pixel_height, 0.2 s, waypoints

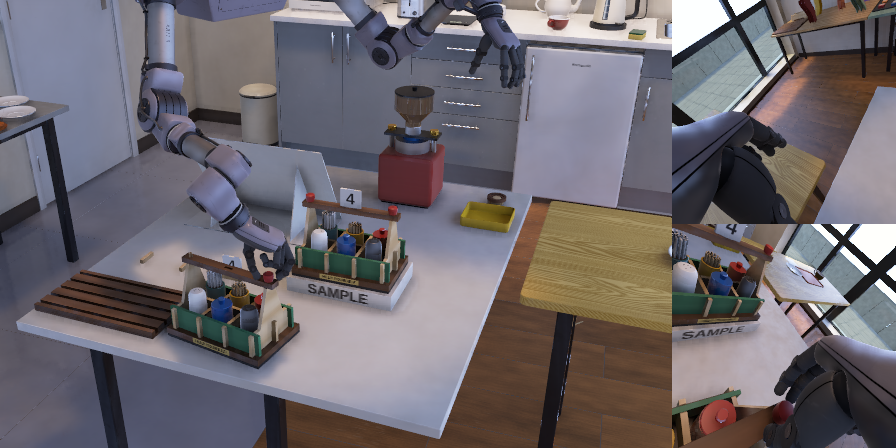R -147 780 1351, 0 100 -2, 99 0 15, 31, tips 15 24 125, 22 70 126, 5 70 125, -11 40 66, -27 38 59. L 373 488 1796, -18 98 -5, -59 -7 81, 96, tips 15 12 123, 26 -105 124, 5 -106 125, -16 -106 122, -40 -102 103. Base. Camera 966, 0 44 90, 100 1 0

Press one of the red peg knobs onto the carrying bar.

R265262207500500500502t500499499i500501500m500501500r500501499l500500499 B500500500
